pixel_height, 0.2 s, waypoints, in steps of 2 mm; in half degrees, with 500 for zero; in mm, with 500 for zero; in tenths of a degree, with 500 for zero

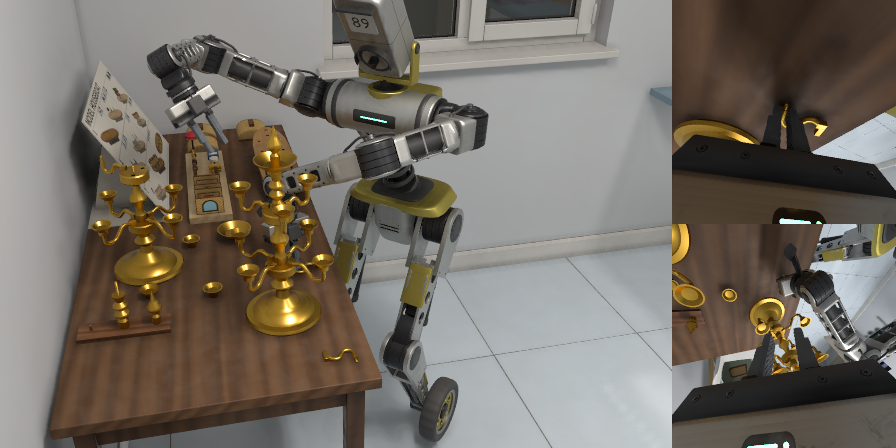R -277 619 1457, 49 86 -17, 76 -31 57, 28. L -115 945 1452, 14 96 -22, 85 0 53, 9. Base. Camera 1743, 0 50 87, 100 1 0

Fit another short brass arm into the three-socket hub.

R216151554512500506500 L291257409499495505491 B500500500
